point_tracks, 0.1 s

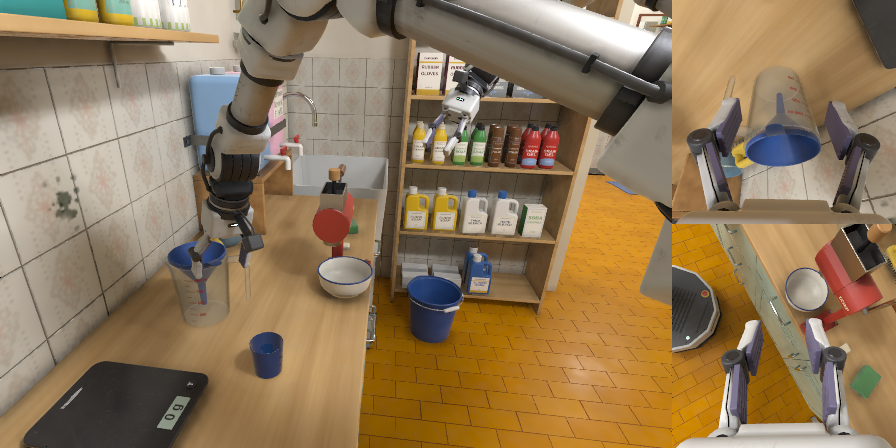R 234 -182 908, -52 84 -14, -80 -42 42, 40. L -209 77 724, -24 82 52, -79 15 -59, 76. Camera 537, 1 -92 -40
0: (461.6, 101.7, 0.925)
1: (449.0, 147.9, 0.895)
2: (425.1, 139.1, 0.920)
10: (226.7, 210.3, 0.661)
11: (194.2, 270.8, 0.696)
12: (245.0, 259.7, 0.753)

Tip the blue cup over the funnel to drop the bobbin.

0: (461.4, 101.6, 0.925)
1: (448.8, 147.9, 0.895)
2: (424.9, 139.1, 0.920)
10: (229.6, 241.4, 0.628)
11: (193.1, 293.0, 0.681)
12: (253.0, 287.2, 0.723)
